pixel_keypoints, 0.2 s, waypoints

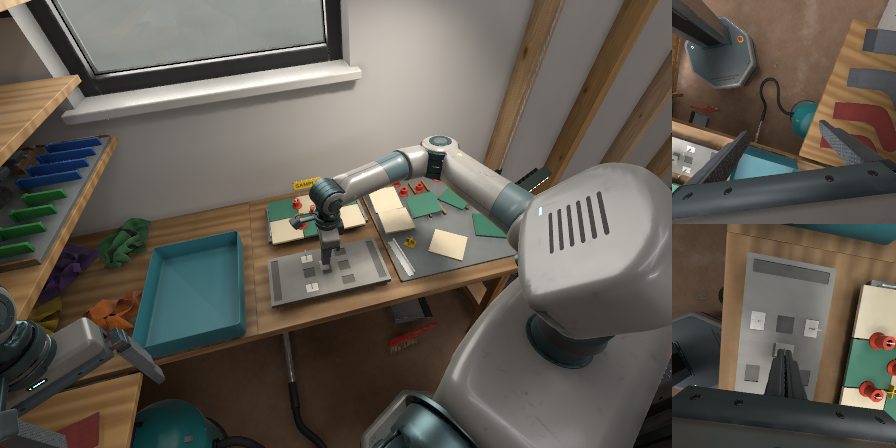R -29 107 941, -4 67 74, -22 -73 65, 1. L -340 275 467, 6 71 70, -76 49 -43, 128. Base. Camera 817, -6 -71 -70

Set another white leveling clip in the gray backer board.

R491517508490556510490552504 L219727500
